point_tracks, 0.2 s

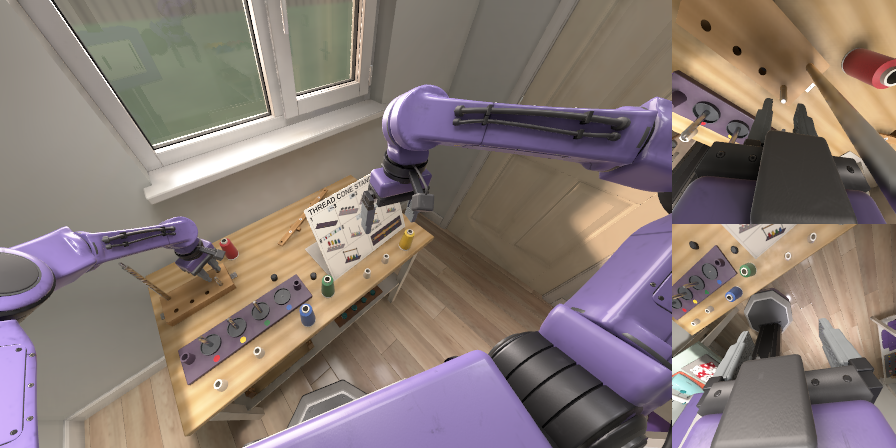R 112 -9 474, 0 66 76, 95 -24 20, 94. L -410 159 736, 0 65 76, 37 -70 60, 32. Base. Camera 782, 0 -65 -76
0: (400.6, 171.8, 0.384)
1: (363.2, 225.1, 0.463)
2: (411.8, 212.7, 0.486)
10: (192.4, 251.2, 0.645)
11: (215.7, 265.0, 0.752)
12: (204.4, 278.2, 0.721)
base: (0.000, 0.000, 0.000)

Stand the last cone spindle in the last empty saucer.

0: (400.7, 171.8, 0.384)
1: (363.3, 225.1, 0.463)
2: (411.9, 212.7, 0.486)
10: (194.4, 252.8, 0.652)
11: (217.1, 266.4, 0.759)
12: (205.9, 279.6, 0.727)
base: (0.000, 0.000, -0.001)
